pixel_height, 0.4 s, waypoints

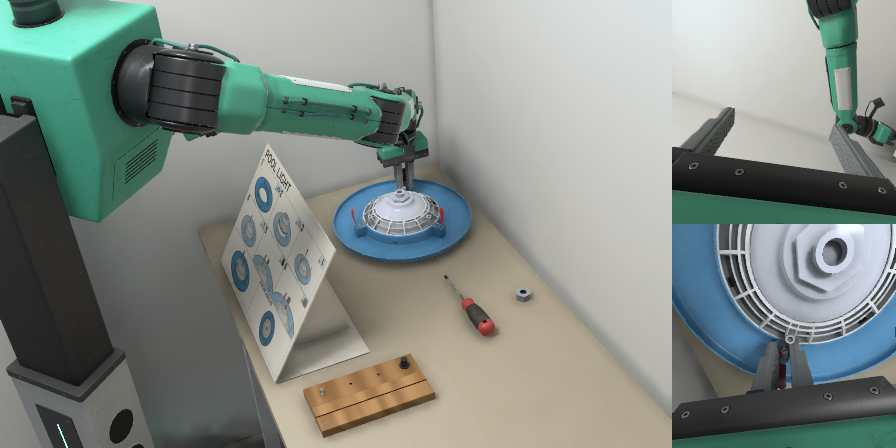R 42 1155 1769, 0 100 1, -95 0 -32, 13. L -298 796 1609, 95 -27 14, 27 96 2, 110. Base. Camera 1202, -6 58 81, 99 10 0

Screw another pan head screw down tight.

R404183047499500500488 L229091407 B500500500
